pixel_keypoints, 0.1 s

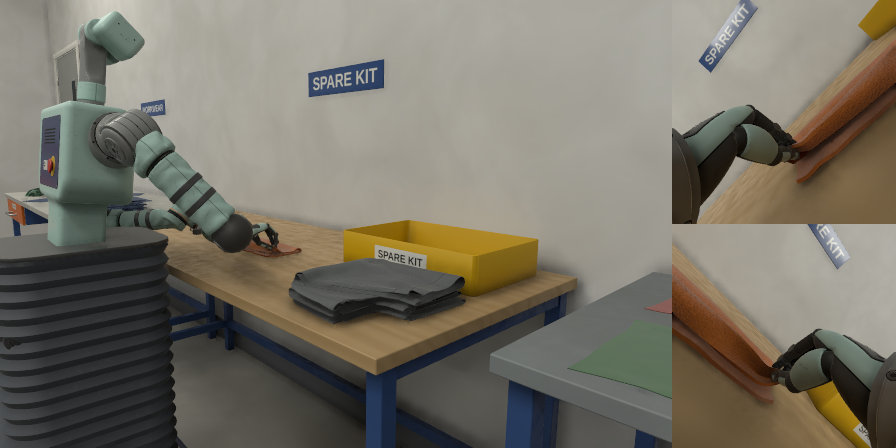R -202 68 1540, 49 70 52, 60 -70 38, 0, tips 12 34 103, 18 47 106, 3 44 105. L -367 39 1718, 49 71 51, -60 70 -39, 0, tips 13 -31 106, 19 -42 106, 6 -42 105. Base. Camera 349, 0 -99 -16

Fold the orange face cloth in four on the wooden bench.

R412491499433534499437527499t505528484i499476488m501490495 L374479499393518500397512500t504464480i495525486m498510494 B500500500
